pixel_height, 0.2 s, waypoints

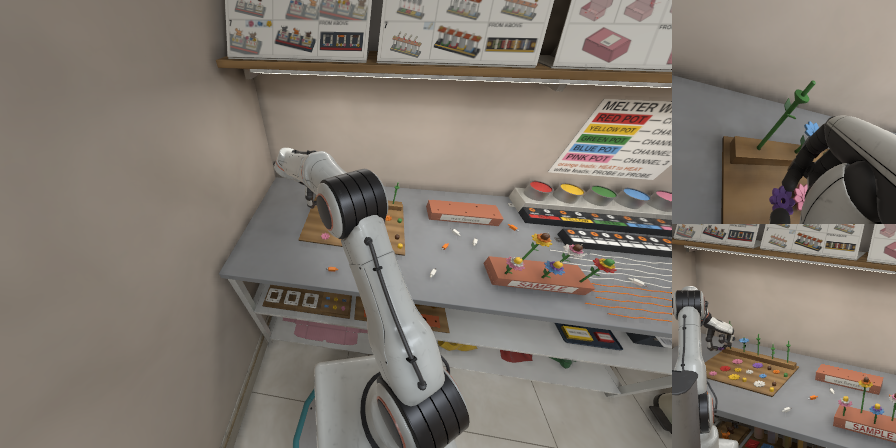R -65 628 754, 1 100 0, 70 -1 71, 12, tips 24 42 154, 25 87 156, 9 64 89, -14 61 80, -31 59 72. Base. Camera 688, 0 71 71, 100 0 0

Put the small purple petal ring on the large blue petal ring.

R322197081500483501488t501505498i501495498m500500500r500501500l501500500 B500500500
